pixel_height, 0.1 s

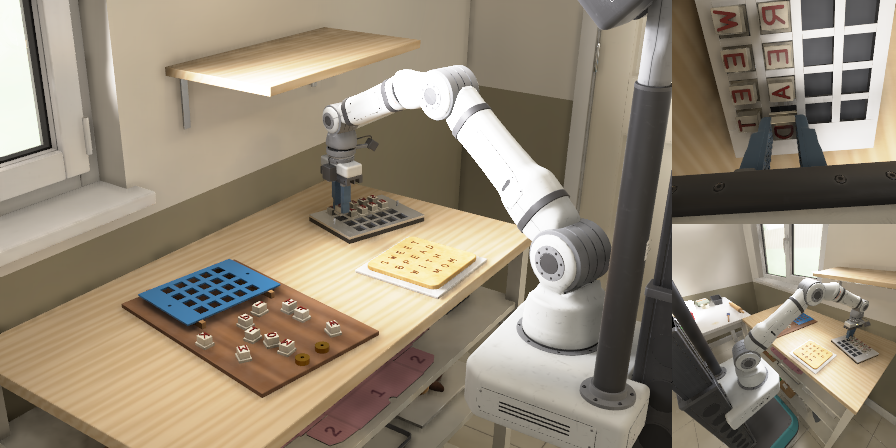R 11 784 1910, 0 100 0, 58 0 -82, 22. Base. Camera 834, 0 40 92, 100 0 0

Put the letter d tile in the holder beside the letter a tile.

R340210036500500500478
